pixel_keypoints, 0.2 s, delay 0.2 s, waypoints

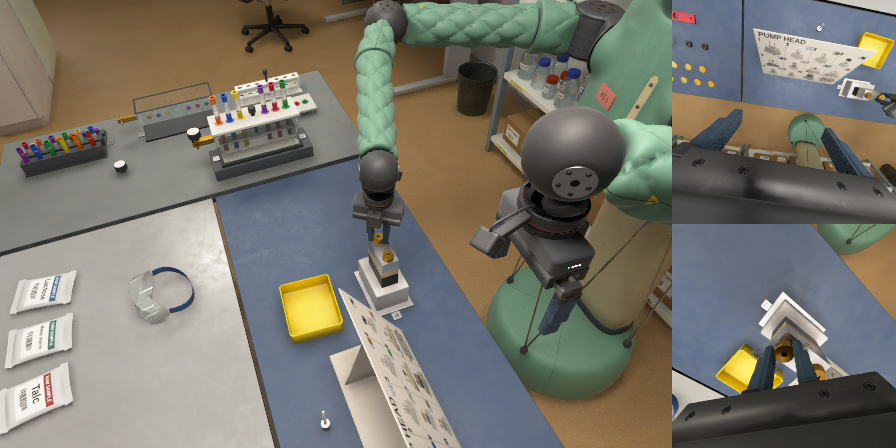R 103 31 1178, 6 68 73, 95 19 -26, 25. L 234 76 609, 7 68 73, -26 -69 67, 110. Camera 1863, -6 -68 -73

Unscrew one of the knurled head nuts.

R541464500531514501552520499 L708491500660533500713654500
